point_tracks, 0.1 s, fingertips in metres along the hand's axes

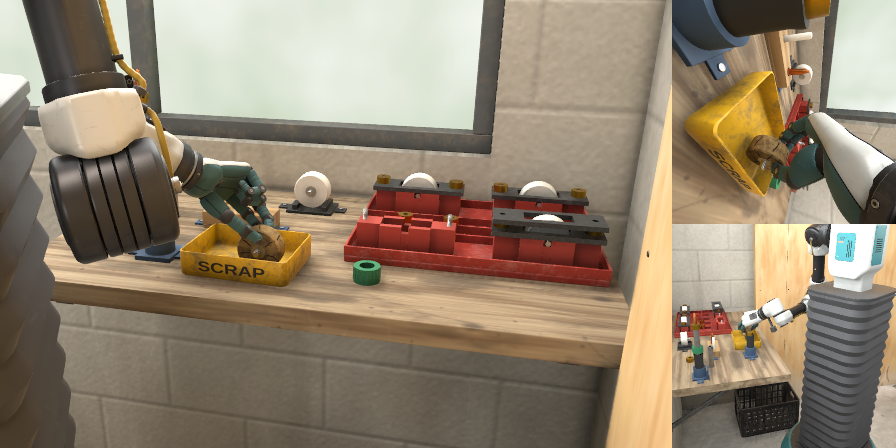R -115 12 981, 68 72 10, 21 -33 92, 23, tips 15 28 124, 24 65 125, 6 65 125, -10 43 56, -22 41 51. Base. Camera 406, 1 -94 -34
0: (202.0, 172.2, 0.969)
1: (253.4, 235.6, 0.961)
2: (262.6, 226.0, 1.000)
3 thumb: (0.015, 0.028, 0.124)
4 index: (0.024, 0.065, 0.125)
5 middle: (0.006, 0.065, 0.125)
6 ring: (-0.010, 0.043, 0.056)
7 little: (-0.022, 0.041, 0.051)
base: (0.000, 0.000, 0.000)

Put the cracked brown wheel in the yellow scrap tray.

0: (201.7, 171.7, 0.968)
1: (254.9, 233.5, 0.967)
2: (261.0, 227.0, 0.994)
3 thumb: (0.015, 0.030, 0.124)
4 index: (0.024, 0.064, 0.125)
5 middle: (0.006, 0.064, 0.125)
7 little: (-0.021, 0.041, 0.051)
